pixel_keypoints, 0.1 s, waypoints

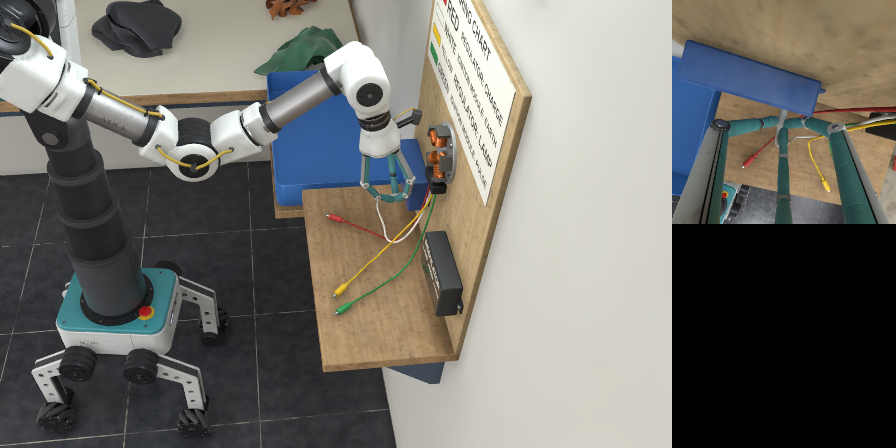R 121 -56 1433, 24 66 72, -11 75 -65, 6, tips 0 -16 199, 5 2 197, -6 2 198. Base. Camera 1944, 3 -69 -72

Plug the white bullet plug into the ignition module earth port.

R550394499563448501561467497t499526490i495484495m514479490 B500499500
